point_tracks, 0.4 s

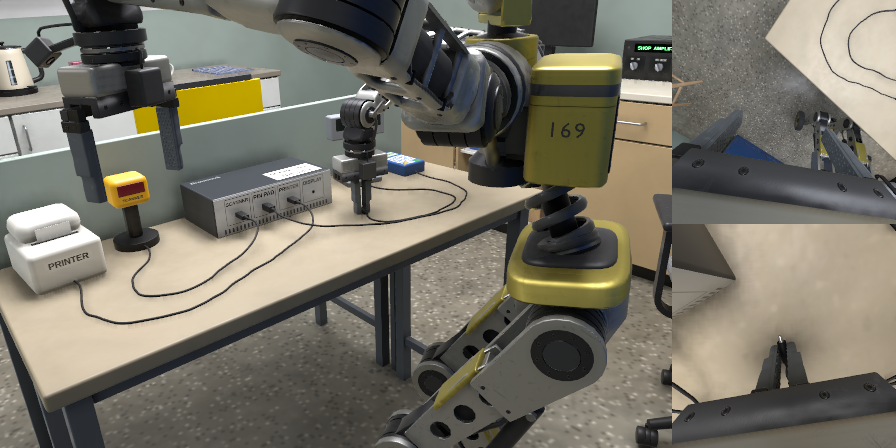R 57 -36 1237, 5 93 37, 91 -20 37, 10. L -220 -56 619, 5 93 37, 42 -36 83, 110. Base. Camera 443, -5 -93 -37
0: (358.8, 153.9, 1.192)
1: (354.7, 207.9, 1.231)
2: (366.8, 205.3, 1.242)
10: (114.7, 60.9, 0.575)
11: (175.0, 157.4, 0.674)
12: (90.4, 191.1, 0.565)
base: (0.000, 0.000, 0.000)

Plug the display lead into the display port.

0: (353.2, 135.7, 1.176)
1: (351.2, 190.6, 1.217)
2: (359.4, 188.9, 1.225)
